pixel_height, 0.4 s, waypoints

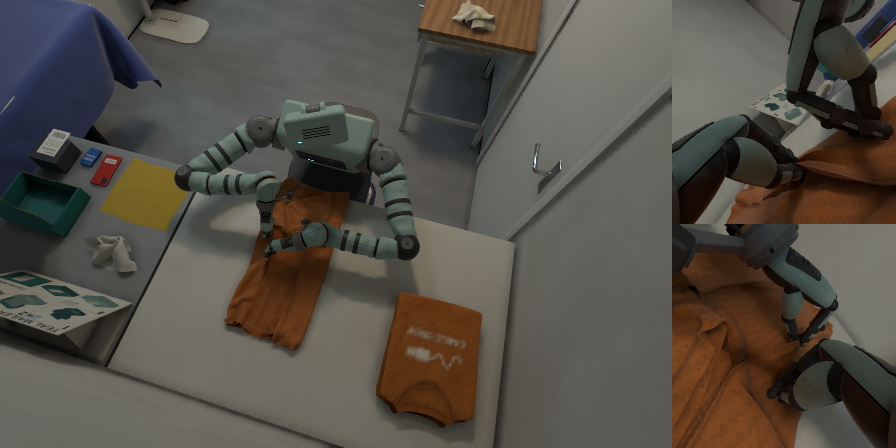R -226 1300 560, -1 100 -5, -14 -5 -99, 0, tips 10 44 101, 17 34 102, 1 41 105. L -224 1281 475, -57 80 -17, 76 60 24, 0, tips 14 -32 106, 19 -42 106, 7 -42 107. Base. Camera 1315, 1 91 42, 100 -1 0

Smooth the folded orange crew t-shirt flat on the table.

R270233015t505513493i498489494m503492496 L272255028502491495501t502471487i497518491m497511494 B500500500
